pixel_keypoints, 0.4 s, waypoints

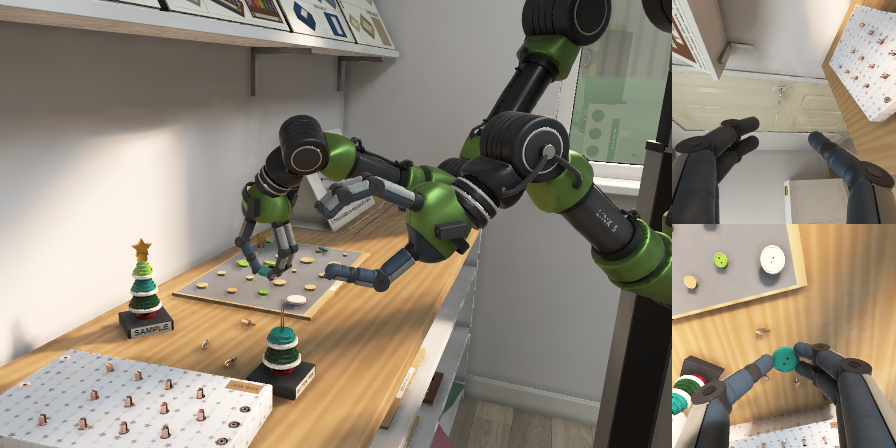R -125 77 991, -4 96 27, 89 15 -42, 21, tips 0 -19 144, 12 19 147, -12 19 146. L 0 16 595, -96 16 -22, 9 95 30, 53, tips 0 35 145, 12 -35 146, -12 -35 146. Base. Camera 1265, 4 -96 -26

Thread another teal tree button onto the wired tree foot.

R438458395430566390446568405t500515495i500487496m500487496 L602495500502572501495469499t500500500i500500500m500500500 B500500500
